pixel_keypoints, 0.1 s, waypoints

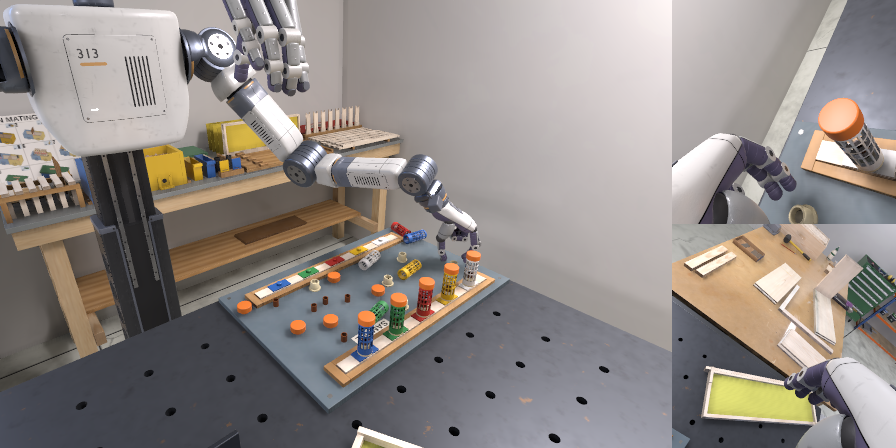R -77 -164 440, -1 90 43, 65 33 -69, 96, tips 15 -12 123, 21 106 124, 4 106 125, -13 107 122, -28 104 102. L 282 76 943, -1 91 43, -100 -1 -1, 36, tips 15 -21 124, 24 -72 125, 6 -73 125, -10 -41 66, -22 -39 60. Base. Camera 1378, 1 -90 -43

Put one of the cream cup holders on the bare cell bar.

R422111499t500500500 L623481503606550504627550503t500495500i500505500m500504500r500500500l500500500 B500499500
